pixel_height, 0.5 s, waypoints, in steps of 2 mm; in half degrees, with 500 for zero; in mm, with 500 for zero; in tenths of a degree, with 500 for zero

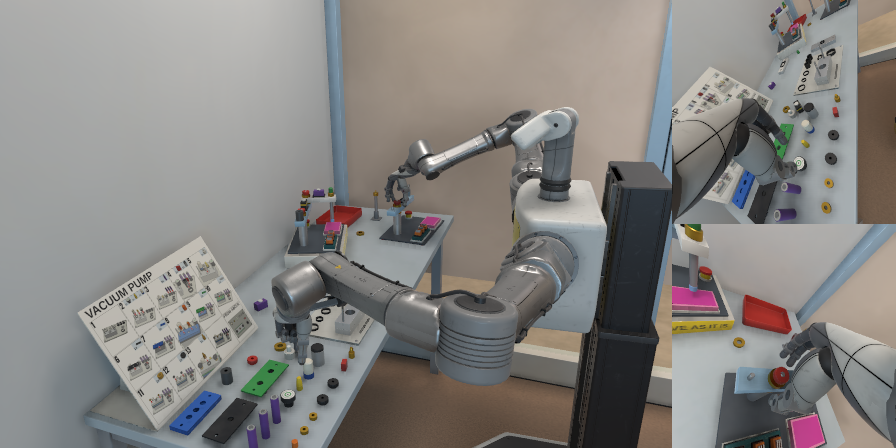R 198 661 1905, -2 100 1, -55 -2 84, 58, tips 13 15 134, 25 93 136, 7 86 135, -11 43 71. L -110 651 945, 0 100 0, 31 0 -95, 18, tips 15 -27 134, 17 -75 135, 7 -47 80, -11 -44 71. Base. Camera 1583, -2 36 93, 100 5 0

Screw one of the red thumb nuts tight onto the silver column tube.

R397200461500500500478t501510500i500484500m500490500r500500500 L298350466500500500501t500500500i500500501m500500500r500500500 B500500500
